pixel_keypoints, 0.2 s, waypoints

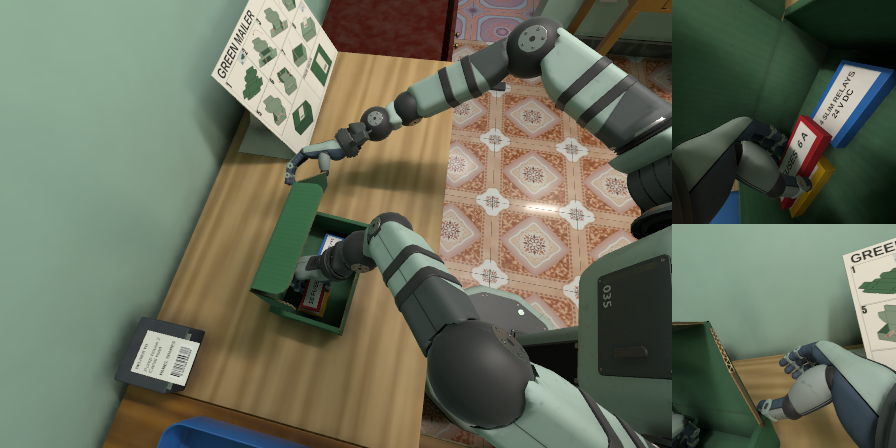R -71 -84 681, -37 93 8, -91 -38 17, 51, tips 12 9 105, 18 73 106, 4 72 105, -10 72 102. L -50 130 689, -3 66 75, 95 24 -18, 38, tips 12 -7 105, 17 -57 105, 4 -58 104, -11 -54 101. Base. Camera 1510, -7 -40 -92

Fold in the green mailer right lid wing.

R481381487480469484454459482t501506500i500494500m500492500r499492500 L476542518487594517469586515t502487499i500506499m500502500r501499501 B500500500
